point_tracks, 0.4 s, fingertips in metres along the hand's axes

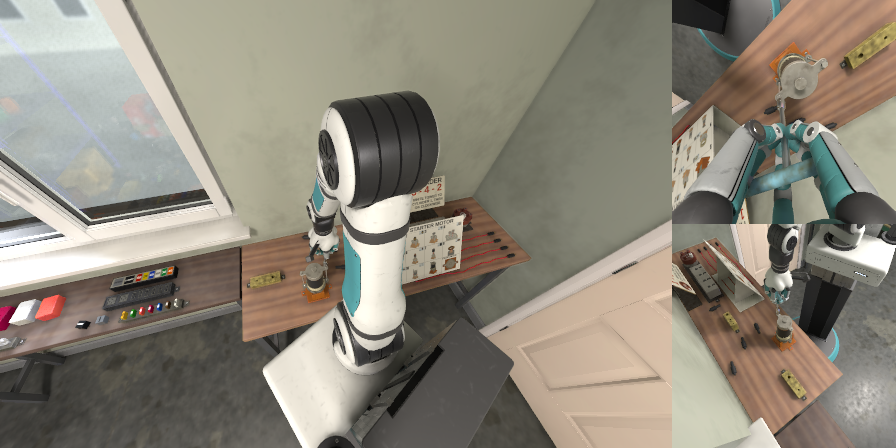R -42 101 834, -1 57 82, -21 -80 56, 2, tips 0 -9 146, 9 1 146, 3 9 146, -7 6 146, -8 -4 146. Base. Camera 1008, 0 -64 -76
0: (322.5, 232.8, 0.736)
1: (324.2, 252.7, 0.828)
2: (323.1, 247.5, 0.840)
3 thumb: (0.000, -0.009, 0.146)
4 index: (0.009, 0.001, 0.146)
5 middle: (0.003, 0.009, 0.146)
6 ring: (-0.007, 0.006, 0.146)
7 little: (-0.008, -0.004, 0.146)
base: (0.000, 0.000, 0.000)

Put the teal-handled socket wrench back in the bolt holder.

0: (322.5, 231.5, 0.733)
1: (324.9, 253.8, 0.820)
2: (322.3, 244.4, 0.843)
3 thumb: (0.000, 0.007, 0.135)
4 index: (-0.014, 0.011, 0.128)
5 middle: (-0.016, -0.018, 0.118)
6 ring: (0.013, -0.019, 0.120)
7 little: (0.017, 0.007, 0.125)
